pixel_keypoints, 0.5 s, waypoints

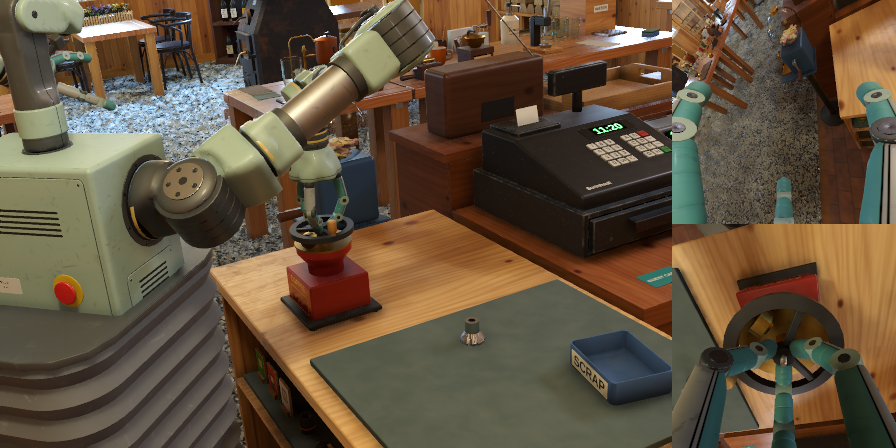R -28 -1 1484, 10 93 37, 29 -38 88, 15, tips 0 -16 146, 13 7 146, -14 8 147. L -483 -245 1543, 60 17 78, 73 29 -62, 142, tips 0 82 147, 71 -41 147, -71 -41 147. Base. Camera 1590, -10 -93 -36

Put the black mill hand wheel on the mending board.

R476385494481482498484476490t500513494i484491490m516490490 L194280500 B500500500
